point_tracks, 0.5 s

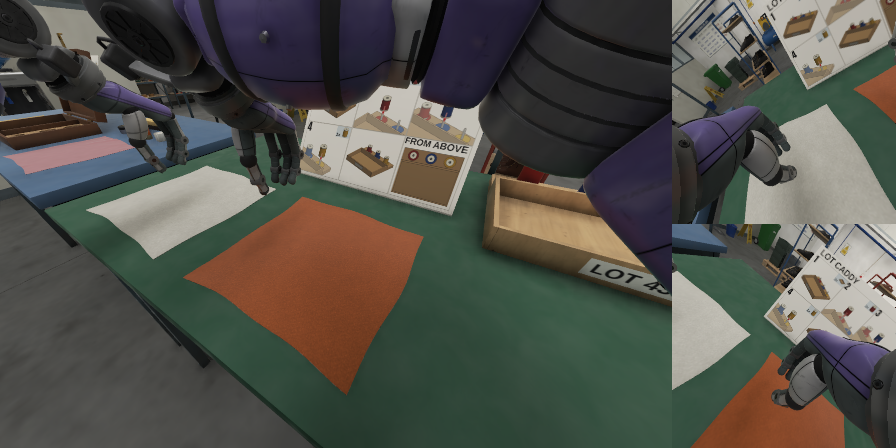R -107 -71 367, 0 80 60, 37 -56 74, 24, tips 15 27 124, 21 66 125, 4 66 125, -12 67 122. L -321 -121 433, 0 80 60, -37 56 -74, 24, tips 15 -27 125, 21 -66 125, 4 -66 125, -12 -67 122. Base. Camera 269, 0 -80 -60
0: (254.0, 96.2, 0.294)
1: (261.7, 185.5, 0.350)
2: (277.3, 174.4, 0.383)
3: (0.015, 0.027, 0.124)
4: (0.021, 0.066, 0.125)
5: (0.004, 0.066, 0.125)
6: (-0.012, 0.067, 0.122)
10: (135.1, 88.1, 0.360)
11: (157.8, 164.4, 0.416)
12: (178.7, 156.3, 0.449)
13: (0.015, -0.027, 0.125)
14: (0.021, -0.066, 0.125)
15: (0.004, -0.066, 0.125)
16: (-0.012, -0.067, 0.122)
base: (0.000, 0.000, 0.000)

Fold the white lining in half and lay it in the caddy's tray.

0: (253.7, 96.1, 0.294)
1: (261.5, 185.5, 0.350)
2: (277.2, 174.3, 0.383)
3: (0.015, 0.028, 0.125)
5: (0.004, 0.066, 0.126)
10: (135.1, 88.2, 0.360)
11: (157.9, 164.5, 0.417)
12: (178.7, 156.4, 0.449)
13: (0.015, -0.027, 0.124)
15: (0.004, -0.067, 0.125)
base: (0.006, 0.083, -0.064)
